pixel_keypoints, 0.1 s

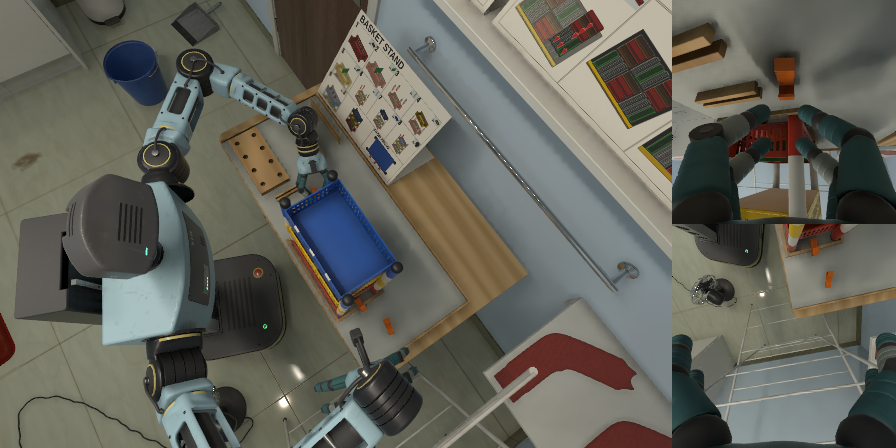R 56 288 676, -5 30 95, 93 -33 15, 112, tips 19 -86 119, 19 86 119, -19 87 118, -19 -86 119. L -56 -87 1081, 14 83 54, 96 -24 12, 25, tips 18 21 131, 19 -20 131, -19 -20 131, -19 20 131. Base. Camera 1066, 4 -31 -95

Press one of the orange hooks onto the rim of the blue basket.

R538741500496750500561709500i500501499m500501500r500499500 L473404517489454517472461516t500500500i500500500m500500500r500500500 B500500500
